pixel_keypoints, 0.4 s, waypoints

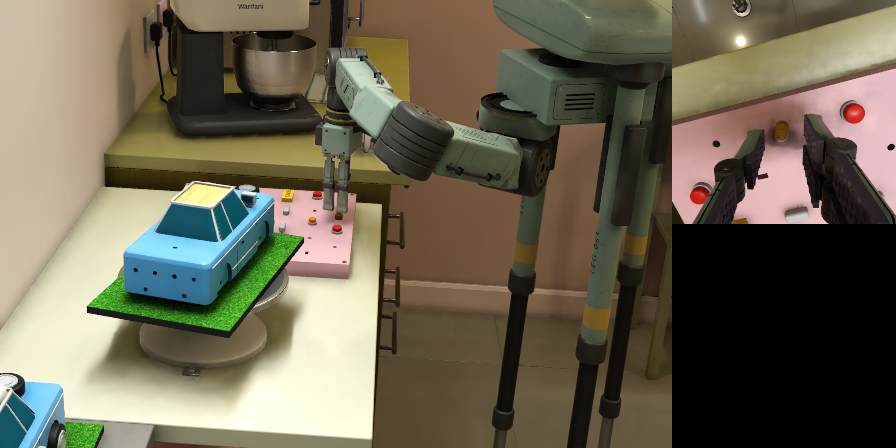R 6 -48 2056, -5 92 38, -31 35 -89, 31. Base. Camera 1662, 5 -92 -38

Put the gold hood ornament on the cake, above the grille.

R505384504506469505498484505 B500500500
